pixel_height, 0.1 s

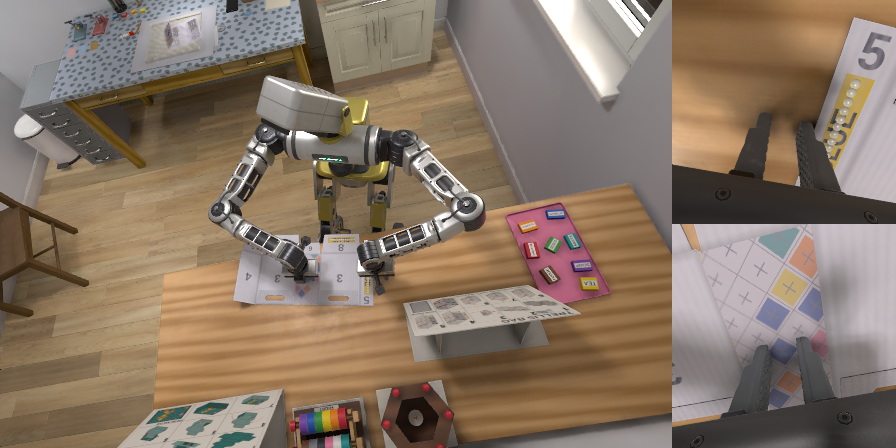R -285 1165 373, 0 100 0, 100 0 -4, 24. L -36 1164 364, 11 99 -1, -99 11 5, 24. Base. Camera 1178, -14 89 44, 99 16 0

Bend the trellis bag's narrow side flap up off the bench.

R307277004501500500501 L378276013500500500500 B500500500
